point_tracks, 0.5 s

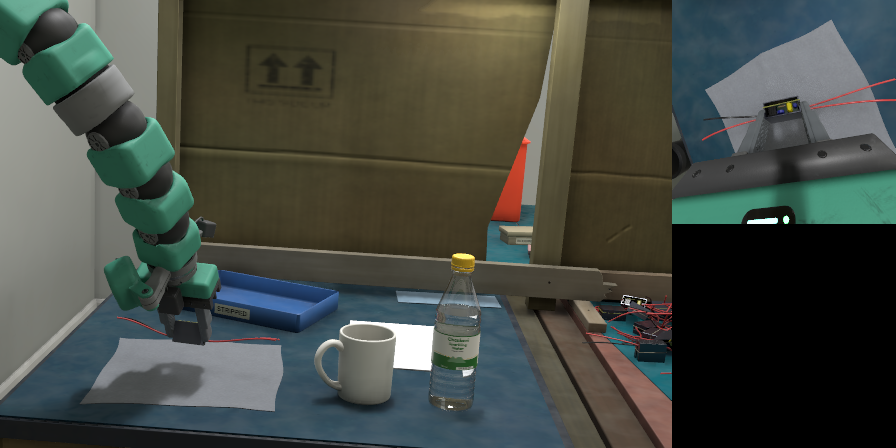R -219 157 1373, 6 76 64, 98 10 -20, 44. Camera 512, 6 -98 -21
0: (173.7, 269.8, 1.296)
1: (167.2, 326.2, 1.379)
2: (207.8, 331.3, 1.366)

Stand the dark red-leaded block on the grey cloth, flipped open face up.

0: (161.7, 312.5, 1.247)
1: (168.6, 349.2, 1.352)
2: (202.3, 354.4, 1.339)
